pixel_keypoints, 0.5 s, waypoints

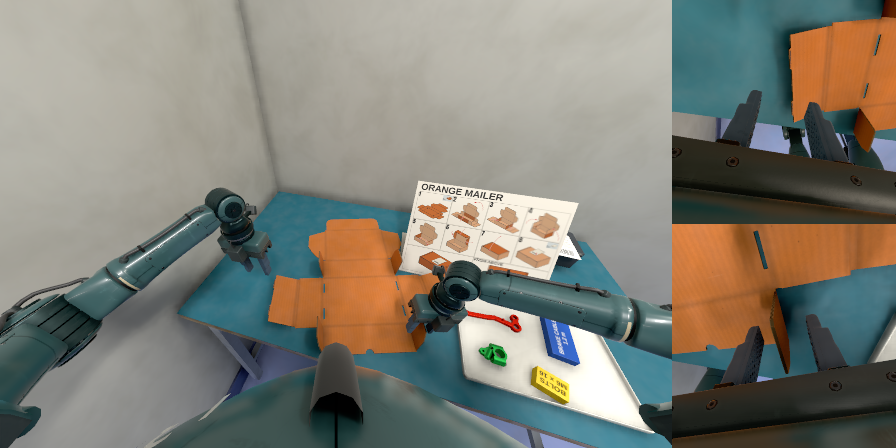R 215 265 573, -16 74 65, 99 9 13, 45. L -209 118 600, 10 76 64, 96 9 -26, 45. Base. Head 0 42. Camera 630, 0 -74 -67

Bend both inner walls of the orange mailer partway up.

R602621512578655516584655506 L405516500 B500499500 E501500
